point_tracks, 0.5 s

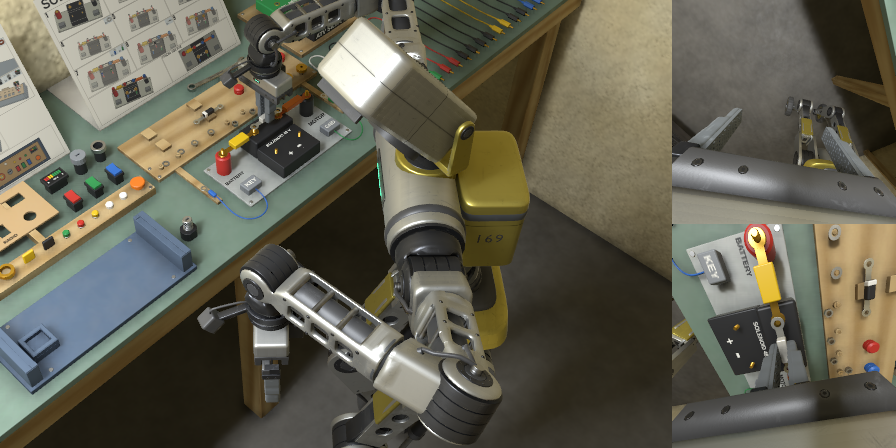R -147 -232 1932, -4 65 76, -74 -53 42, 11. L -93 198 1350, -4 64 76, -5 -77 64, 110. Base. Camera 2279, 4 -64 -76
0: (263.9, 68.6, 1.841)
1: (270.4, 116.3, 1.926)
2: (260.1, 109.3, 1.939)
10: (270.0, 311.5, 1.259)
11: (271.2, 321.1, 1.392)
12: (271.7, 397.2, 1.309)
base: (0.000, 0.000, 0.000)

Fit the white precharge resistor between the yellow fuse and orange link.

0: (264.2, 73.7, 1.851)
1: (268.6, 119.7, 1.938)
2: (261.9, 115.1, 1.947)
